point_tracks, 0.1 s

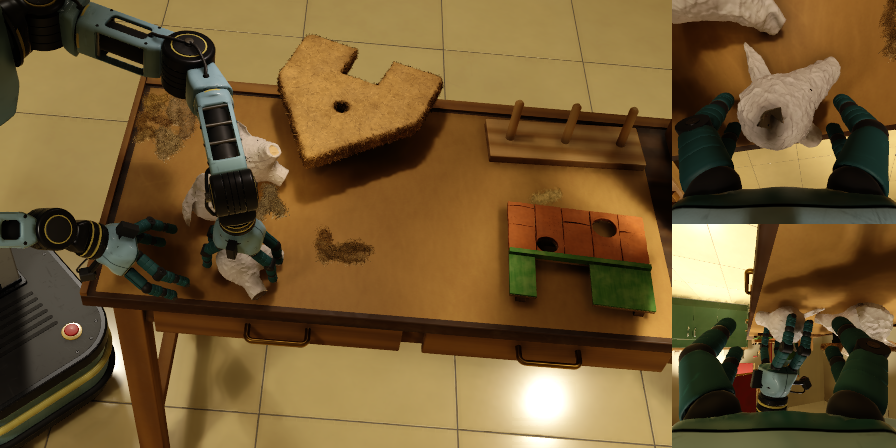R -281 62 1587, 73 25 63, -28 -74 61, 99, tips 19 -58 131, 19 58 131, -19 58 131, -19 -58 131. L -163 64 1640, -2 51 86, 97 21 -10, 103, tips 18 59 131, 19 -60 131, -19 -59 131, -19 59 131. Camera 1342, 7 -65 -76
0: (106.0, 243.3, 1.511)
1: (175.1, 287.5, 1.550)
2: (163.1, 233.5, 1.623)
3: (0.019, -0.058, 0.131)
4: (0.019, 0.058, 0.131)
5: (-0.019, 0.058, 0.131)
6: (-0.019, -0.058, 0.131)
10: (237.2, 224.6, 1.537)
11: (275.7, 266.9, 1.634)
12: (208.1, 252.0, 1.646)
13: (0.018, 0.059, 0.131)
14: (0.019, -0.060, 0.131)
15: (-0.019, -0.059, 0.131)
16: (-0.019, 0.059, 0.131)

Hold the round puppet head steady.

0: (105.8, 243.2, 1.511)
1: (175.0, 287.5, 1.550)
2: (162.9, 233.3, 1.623)
10: (238.5, 204.0, 1.497)
11: (277.9, 248.6, 1.594)
12: (208.6, 233.5, 1.606)
14: (0.019, -0.059, 0.131)
